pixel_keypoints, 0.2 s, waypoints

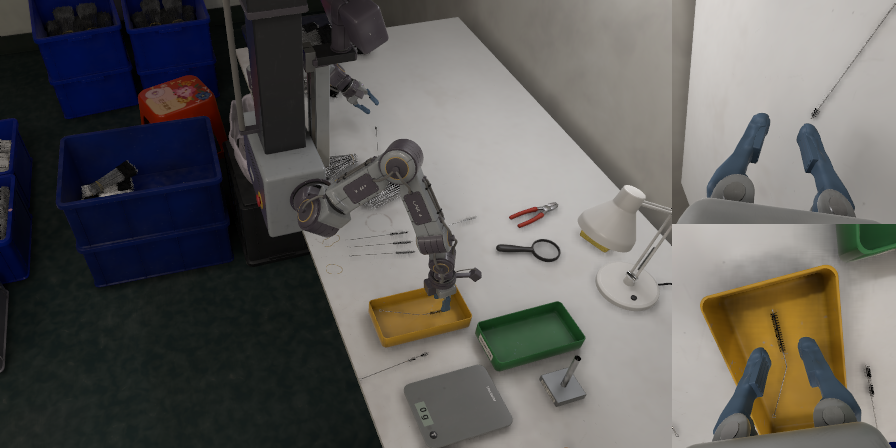R 280 201 1609, 13 66 74, 31 68 -66, 28. L 124 -420 2171, 72 50 47, -68 65 35, 28. Base. Camera 2058, 1 -70 -72

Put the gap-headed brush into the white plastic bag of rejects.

R605571484605599486614619486 L510292500
